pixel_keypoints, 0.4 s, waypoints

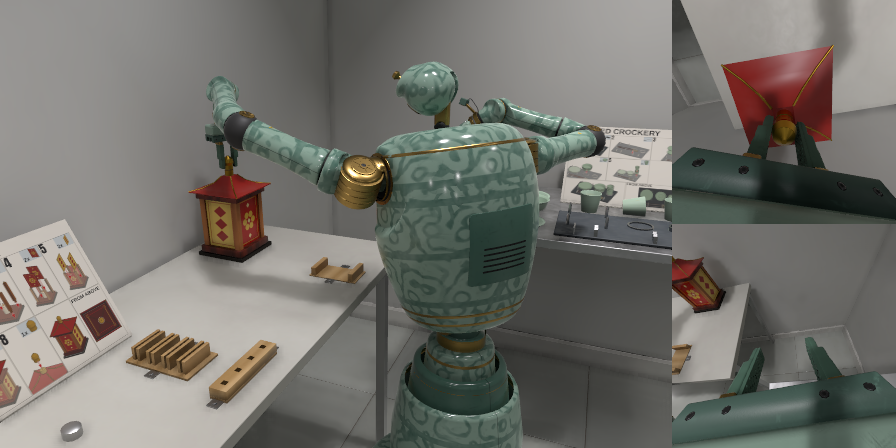R 360 -266 1842, -75 46 47, 34 -33 88, 58. L -322 -181 1632, 1 94 35, -75 24 -62, 30. Base. Camera 649, -2 -94 -33

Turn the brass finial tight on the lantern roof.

R635352500 L389349500385410505398407494 B500500500
